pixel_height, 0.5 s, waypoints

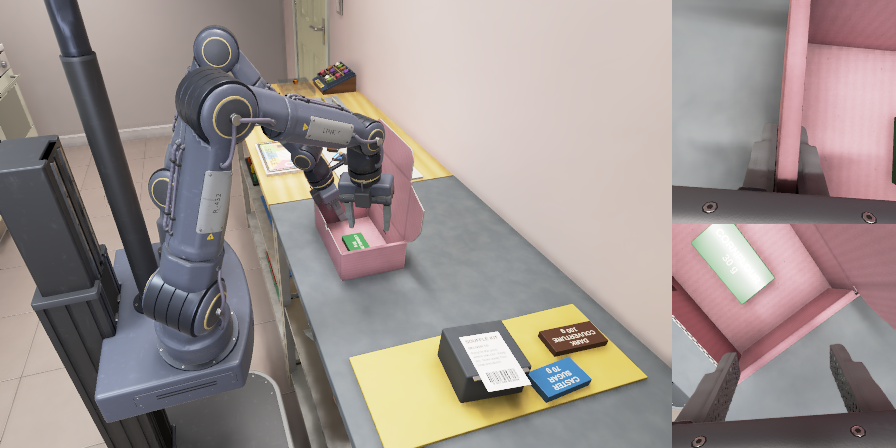R 75 560 822, 11 99 9, 96 -8 -26, 69. L 15 686 1049, 39 91 12, 29 0 -96, 10. Base. Camera 708, 0 56 83, 100 0 0

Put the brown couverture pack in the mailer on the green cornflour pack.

R380243167516577490521 L340217010501499496499 B500500500
